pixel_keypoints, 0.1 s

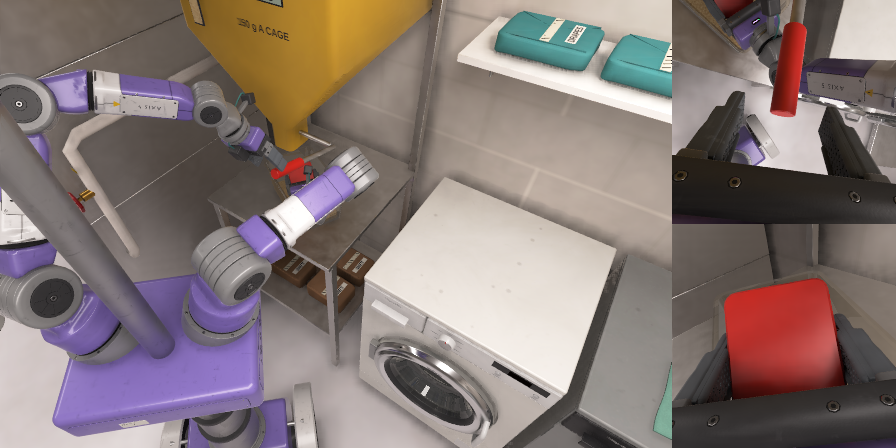R -115 -156 1347, -22 -54 82, 97 -23 10, 84. L -165 -153 996, 41 39 82, 82 23 -52, 70. Camera 1037, -2 -66 -75

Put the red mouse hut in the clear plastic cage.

R471448517452436520478424521 L403364500
